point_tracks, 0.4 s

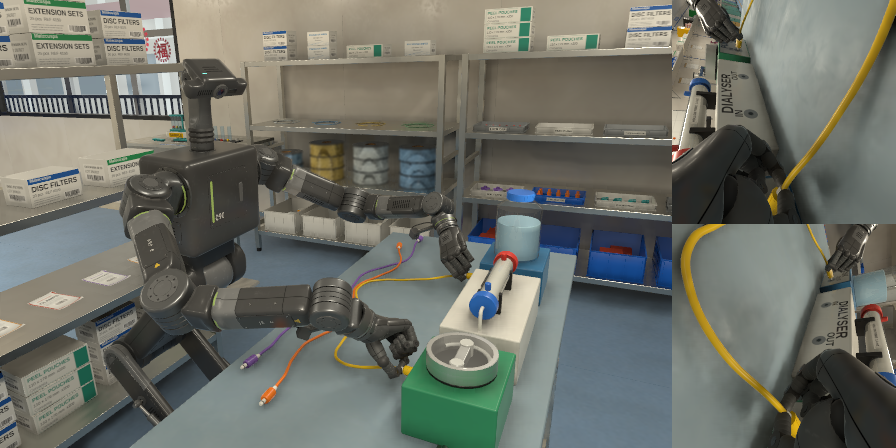R 130 279 956, 51 86 1, 47 -29 83, 0, tips 18 38 106, 19 52 108, 6 45 63, -10 43 56, -22 42 51. L 348 146 1355, 58 81 -1, 41 -28 87, 0, tips 18 -36 106, 19 -52 108, 6 -45 63, -10 -43 57, -22 -42 52. Base. Camera 590, -3 -95 -31
0: (371.4, 317.1, 0.956)
1: (402.2, 375.0, 0.948)
2: (406.1, 369.3, 0.965)
3: (0.018, 0.038, 0.106)
4: (0.019, 0.052, 0.108)
5: (0.006, 0.045, 0.063)
6: (-0.010, 0.043, 0.056)
7: (-0.022, 0.042, 0.051)
10: (439.9, 241.2, 1.356)
11: (467.0, 276.6, 1.364)
12: (465.6, 279.4, 1.346)
13: (0.018, -0.036, 0.106)
14: (0.019, -0.052, 0.108)
15: (0.006, -0.045, 0.063)
16: (-0.010, -0.043, 0.057)
17: (-0.022, -0.042, 0.052)
base: (0.000, 0.000, 0.000)

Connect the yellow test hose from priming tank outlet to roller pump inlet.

0: (373.2, 317.5, 0.953)
1: (404.2, 375.5, 0.946)
2: (408.0, 369.8, 0.962)
3: (0.018, 0.046, 0.102)
4: (0.021, 0.043, 0.103)
5: (0.006, 0.045, 0.062)
10: (441.7, 241.0, 1.355)
11: (469.0, 276.3, 1.362)
12: (467.6, 279.2, 1.345)
13: (0.019, -0.046, 0.101)
14: (0.021, -0.043, 0.102)
17: (-0.021, -0.041, 0.052)
